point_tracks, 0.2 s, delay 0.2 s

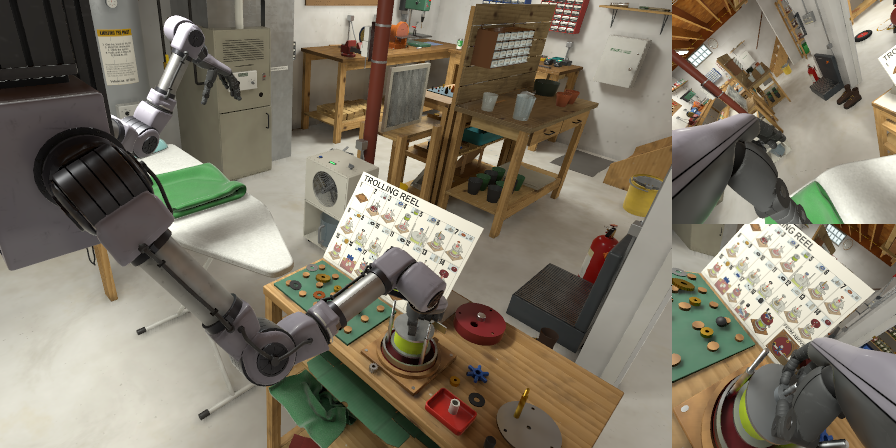R 184 239 1028, -8 86 51, 46 -42 78, 8, tips 14 29 109, 22 60 110, 5 45 63, -12 42 56, -28 40 51. L -360 -394 1381, -7 86 51, -73 30 -61, 96, tips 15 12 123, 26 -105 124, 5 -106 125, -16 -106 122, -40 -102 103. Base. Camera 805, 7 -86 -51
0: (423.1, 285.2, 0.967)
1: (411.9, 329.3, 1.017)
2: (415.7, 322.0, 1.039)
3: (0.014, 0.029, 0.109)
4: (0.022, 0.060, 0.110)
5: (0.005, 0.045, 0.063)
6: (-0.012, 0.042, 0.056)
7: (-0.028, 0.040, 0.051)
10: (217.8, 57.2, 1.320)
11: (203.3, 99.8, 1.345)
12: (236.3, 95.1, 1.416)
13: (0.015, 0.012, 0.123)
14: (0.026, -0.105, 0.124)
15: (0.005, -0.106, 0.125)
16: (-0.016, -0.106, 0.122)
17: (-0.040, -0.102, 0.103)
base: (0.000, 0.000, 0.000)

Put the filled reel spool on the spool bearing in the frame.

0: (422.7, 286.4, 0.969)
1: (412.1, 329.4, 1.022)
2: (414.9, 324.2, 1.038)
3: (0.015, 0.034, 0.107)
4: (0.022, 0.055, 0.107)
6: (-0.012, 0.043, 0.056)
7: (-0.027, 0.040, 0.051)
10: (217.9, 57.1, 1.320)
11: (203.4, 99.8, 1.345)
12: (236.3, 95.0, 1.416)
